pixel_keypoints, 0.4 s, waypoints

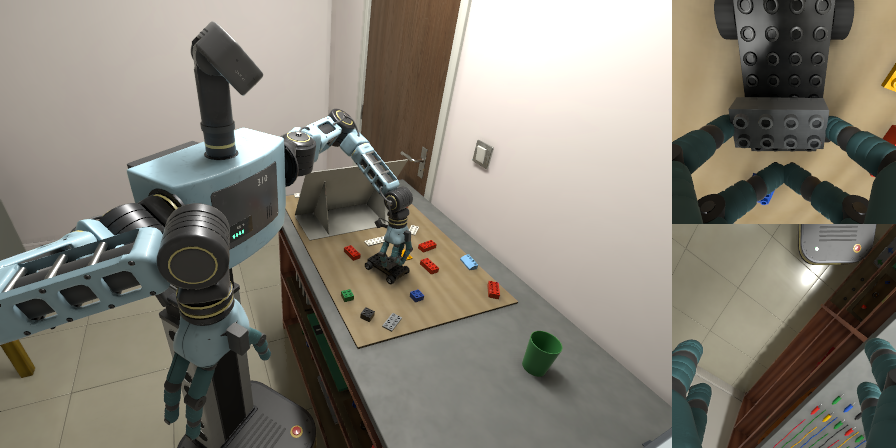R -152 208 501, -4 84 53, 51 -44 74, 112, tips 19 -66 131, 19 66 131, -19 66 131, -19 -66 131. L 202 122 1248, 5 90 44, 73 -33 59, 56, tips 19 33 130, 19 -40 131, -19 -5 125, -19 5 125. Base. Camera 1702, 4 -85 -53

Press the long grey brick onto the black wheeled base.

R374636499m500500500 L560507504566550500554560508t500470490i500549482m500516489r500484489 B500500500
